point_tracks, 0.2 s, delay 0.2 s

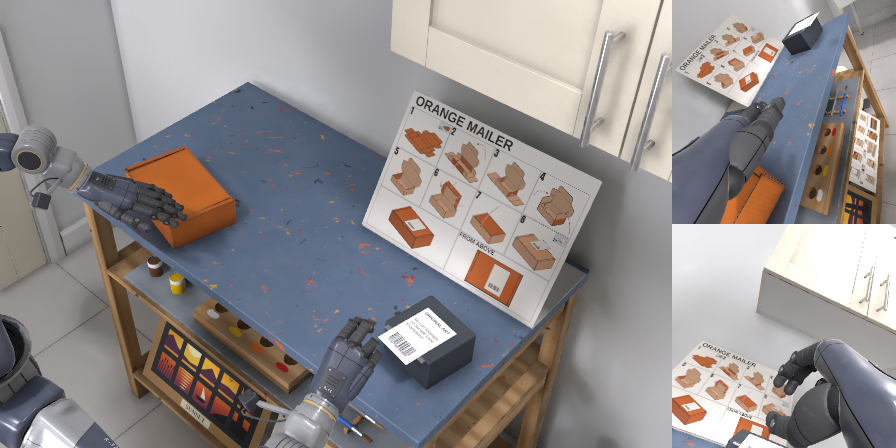R 39 183 1436, 43 -32 85, 30 -83 -47, 26, tips 15 26 124, 24 68 125, 6 67 125, -10 40 66, -21 39 60. L -389 18 1687, 17 73 66, -98 9 15, 30, tips 56 -104 74, 27 -143 97, 4 -154 102, -18 -145 97, -40 -123 85. Base. Camera 2039, 0 -74 -68
0: (326.5, 370.6, 1.334)
1: (354.4, 347.3, 1.446)
2: (363.4, 325.4, 1.425)
3: (0.015, 0.026, 0.124)
4: (0.024, 0.068, 0.125)
5: (0.006, 0.067, 0.125)
6: (-0.010, 0.040, 0.066)
7: (-0.021, 0.039, 0.060)
10: (108.5, 184.4, 1.607)
11: (117.6, 233.5, 1.690)
12: (142.5, 231.1, 1.683)
13: (0.056, -0.104, 0.074)
14: (0.027, -0.143, 0.097)
15: (0.004, -0.154, 0.102)
16: (-0.018, -0.145, 0.097)
17: (-0.040, -0.123, 0.085)
base: (0.000, 0.000, 0.000)

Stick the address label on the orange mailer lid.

0: (339.1, 391.8, 1.384)
1: (365.1, 367.9, 1.496)
2: (374.0, 346.9, 1.475)
6: (-0.010, 0.041, 0.066)
10: (108.7, 184.6, 1.608)
11: (117.7, 233.7, 1.691)
12: (142.7, 231.2, 1.683)
14: (0.027, -0.144, 0.096)
16: (-0.018, -0.145, 0.098)
